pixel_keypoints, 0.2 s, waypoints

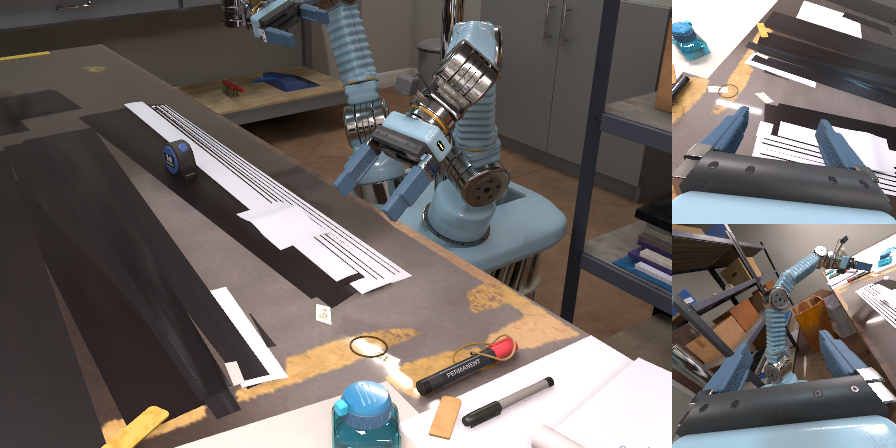R -61 -410 1559, 74 35 -58, -65 59 -48, 94. L 43 -37 1007, -62 77 -15, -60 -35 72, 94. Camera 528, -2 -90 -44

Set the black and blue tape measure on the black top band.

R431191500488189500452226500 L589334509512416510565453511
